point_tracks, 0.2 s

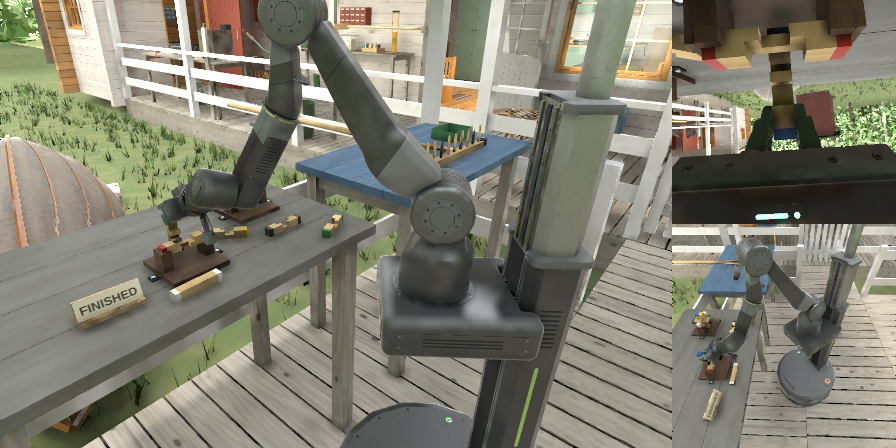R -389 -19 1041, -63 23 74, -67 32 -67, 22. Base. Camera 1404, 0 -90 -44
0: (191.3, 201.8, 0.952)
1: (179.7, 212.4, 1.055)
2: (163.3, 217.9, 1.027)
base: (0.000, 0.000, 0.000)

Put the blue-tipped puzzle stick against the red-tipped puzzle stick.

0: (191.6, 201.3, 0.953)
1: (175.8, 213.3, 1.049)
2: (168.1, 215.9, 1.035)
